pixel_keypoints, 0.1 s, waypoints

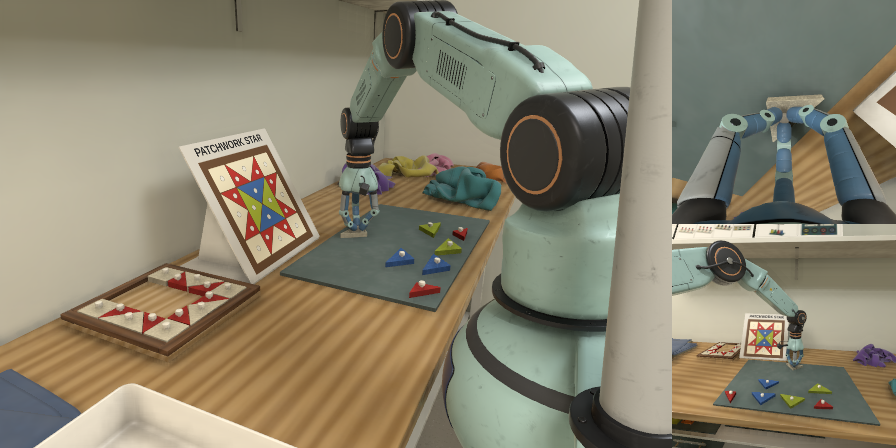R 55 1 1173, 0 95 32, -91 -13 38, 8, tips 0 -11 146, 10 6 146, -11 6 146. Base. Camera 419, 1 -95 -33

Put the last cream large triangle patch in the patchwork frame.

R522413483525485485518483482t500505497i494496497m506496496 B499500500
